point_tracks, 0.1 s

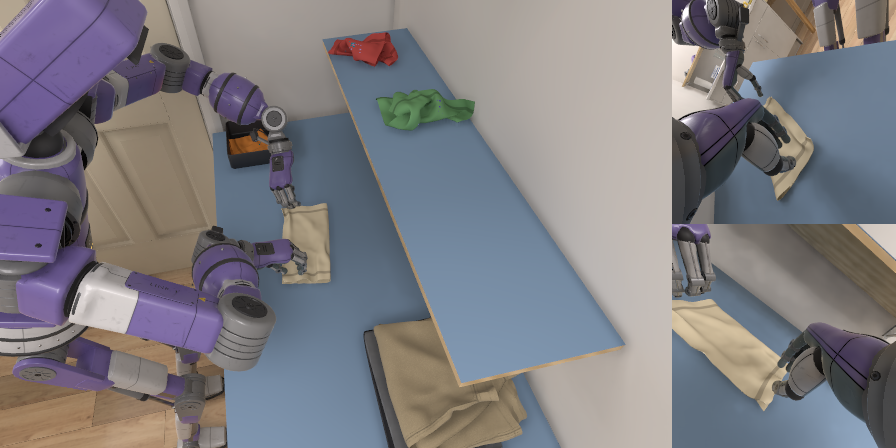R -112 105 1076, 33 54 78, 90 -43 -8, 23, tips 15 28 124, 21 65 126, 4 66 125, -13 66 121. L -127 -69 1225, 33 65 69, 16 -76 64, 22, tips 15 -28 124, 21 -66 125, 4 -65 125, -12 -66 122. Base. Camera 1700, -3 -65 -76
0: (267.6, 240.9, 0.983)
1: (281.8, 269.1, 1.078)
2: (297.2, 261.7, 1.074)
3: (0.015, 0.028, 0.124)
4: (0.021, 0.065, 0.126)
5: (0.004, 0.066, 0.125)
6: (-0.013, 0.066, 0.121)
10: (271.3, 167.1, 1.142)
11: (291.4, 193.1, 1.238)
12: (288.0, 203.9, 1.212)
13: (0.015, -0.028, 0.124)
14: (0.021, -0.066, 0.125)
15: (0.004, -0.065, 0.125)
16: (-0.012, -0.066, 0.122)
base: (0.000, 0.000, 0.000)

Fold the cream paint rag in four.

0: (268.2, 240.3, 0.982)
1: (282.0, 268.8, 1.077)
2: (297.7, 261.1, 1.074)
3: (0.015, 0.027, 0.124)
4: (0.021, 0.067, 0.125)
5: (0.004, 0.067, 0.125)
6: (-0.013, 0.067, 0.121)
10: (271.3, 167.1, 1.142)
11: (291.5, 192.9, 1.239)
12: (288.1, 204.1, 1.211)
13: (0.015, -0.026, 0.124)
14: (0.021, -0.067, 0.125)
15: (0.004, -0.067, 0.125)
16: (-0.012, -0.068, 0.122)
